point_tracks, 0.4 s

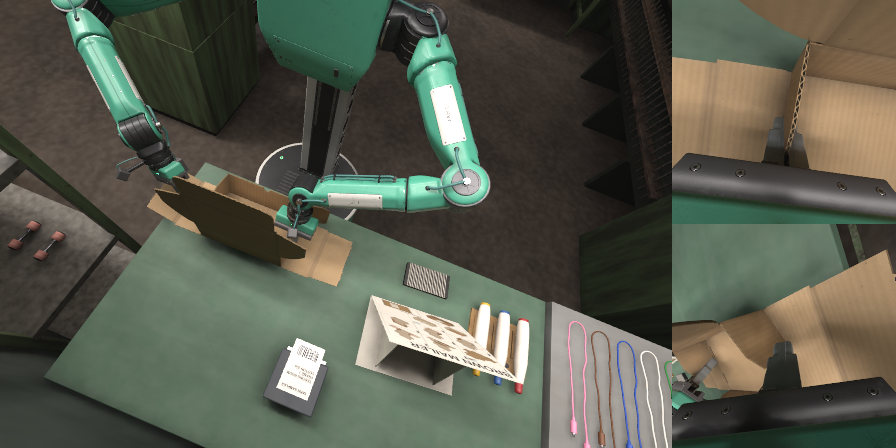R -421 -67 857, 25 75 62, -76 -24 60, 0. L -136 63 897, -28 70 66, -92 -39 3, 2. Base. Camera 864, 15 -43 -89
0: (161.9, 163.2, 0.783)
1: (189.2, 200.3, 0.851)
2: (185.9, 199.0, 0.863)
10: (297.3, 215.6, 0.817)
11: (286.1, 242.7, 0.897)
12: (293.0, 245.7, 0.896)
base: (0.000, 0.000, 0.000)

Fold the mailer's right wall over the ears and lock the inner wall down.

0: (189.4, 177.8, 0.811)
1: (210.8, 214.1, 0.877)
2: (206.0, 213.4, 0.886)
10: (296.9, 218.5, 0.827)
11: (286.5, 244.6, 0.909)
12: (292.5, 247.2, 0.908)
